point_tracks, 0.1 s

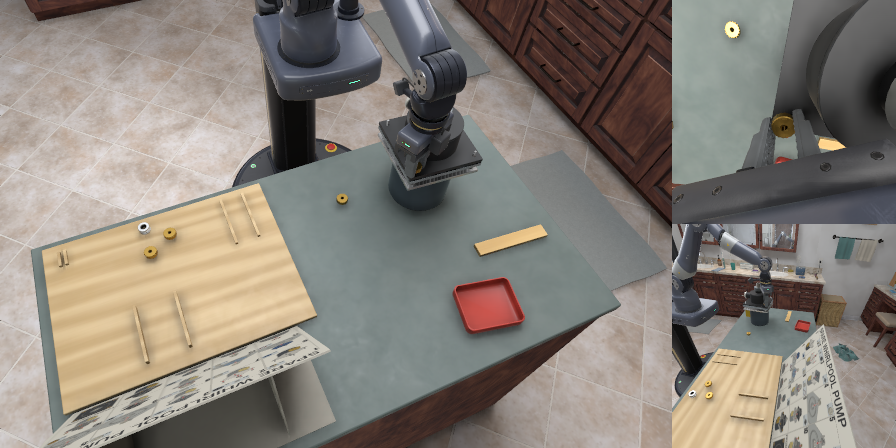R 157 -114 979, -4 55 83, 67 -60 43, 23. Base. Camera 1782, 3 -55 -83
0: (426.0, 121.4, 0.879)
1: (407.7, 171.4, 0.970)
2: (420.9, 159.2, 0.988)
base: (0.000, 0.000, 0.000)

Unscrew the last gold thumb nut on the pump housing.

0: (426.3, 120.2, 0.876)
1: (413.9, 168.1, 0.971)
2: (415.4, 160.5, 0.982)
